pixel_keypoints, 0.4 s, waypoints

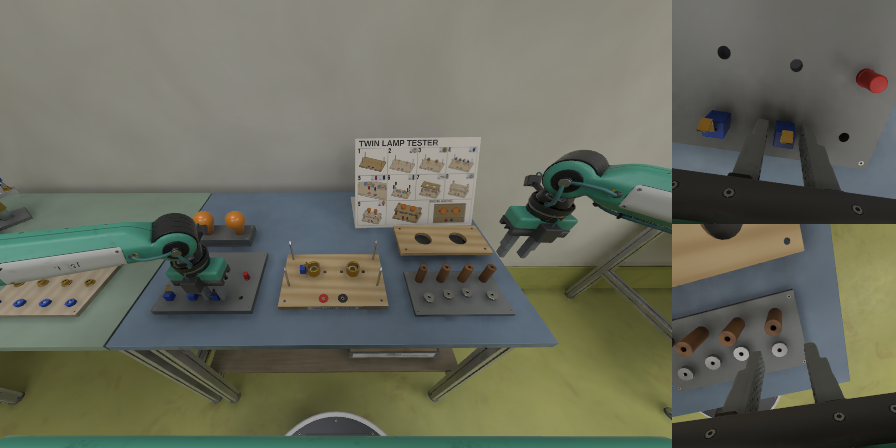R 423 66 537, 0 74 67, 100 4 -5, 38. L -307 178 569, 0 74 67, 100 0 0, 30. Base. Head 0 42. Camera 552, 0 -74 -67

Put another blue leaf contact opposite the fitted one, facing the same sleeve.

R705482501 L358556492384601493372601493 B500500500 E499500
